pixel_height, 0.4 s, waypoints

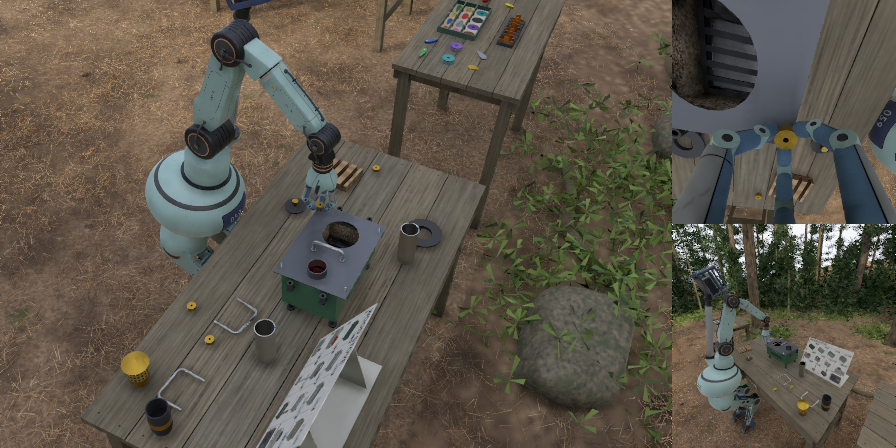R 17 1377 1425, 0 100 0, -73 -1 69, 21, tips 0 -17 146, 17 10 146, -16 10 146. Base. Camera 1575, 3 71 70, 100 -5 0

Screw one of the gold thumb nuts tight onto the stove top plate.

R320206192500525500485t500508496i485493492m514494494 B500500500
